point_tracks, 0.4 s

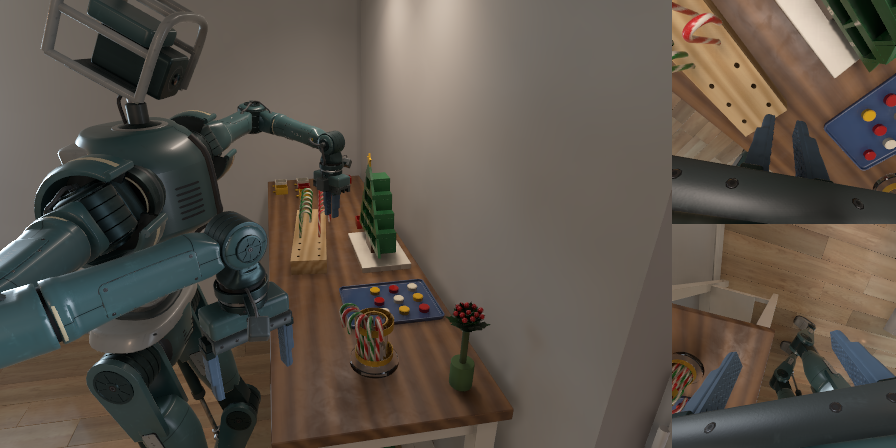R -117 210 619, 3 91 40, -80 26 -54, 96. L -13 -36 1299, 0 92 40, 68 29 -67, 21. Base. Camera 679, -3 -92 -40
0: (242.9, 299.7, 0.571)
1: (287.8, 353.6, 0.650)
2: (213.9, 390.0, 0.588)
10: (330.3, 172.4, 1.251)
11: (335.2, 213.0, 1.286)
12: (326.0, 209.2, 1.313)
base: (0.000, 0.000, 0.000)

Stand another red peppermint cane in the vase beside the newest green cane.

0: (242.8, 300.2, 0.571)
1: (287.8, 354.0, 0.650)
2: (213.9, 390.5, 0.588)
10: (329.7, 163.9, 1.354)
11: (330.4, 202.4, 1.383)
12: (328.6, 197.6, 1.423)
